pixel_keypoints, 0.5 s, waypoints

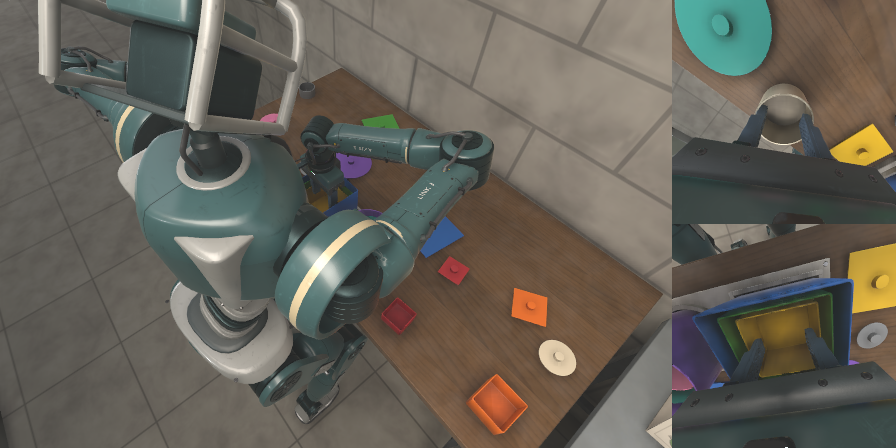R -30 -70 933, 3 56 83, -63 -63 45, 57. L -288 -224 1088, 2 56 83, 93 29 -22, 46. Base. Camera 811, -2 -56 -83

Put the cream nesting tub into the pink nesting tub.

R485403486496466489479441486 L398310425421369430398359434 B500500500
